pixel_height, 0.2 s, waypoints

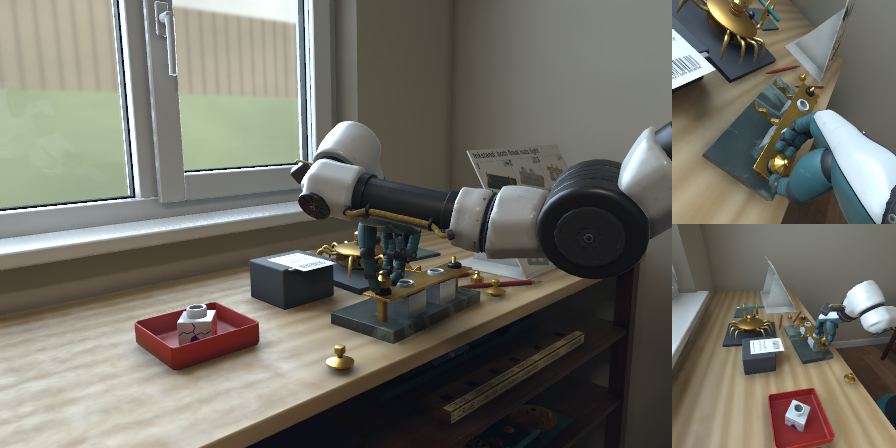R 67 230 795, 0 100 0, 62 1 78, 27, tips 13 24 124, 23 67 124, 6 65 125, -10 41 57, -22 40 53. Base. Camera 317, 0 18 98, 100 2 0

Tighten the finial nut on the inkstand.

R382277088500442500503t500500500i500501501m500504500r500500503l501500503 B500500500
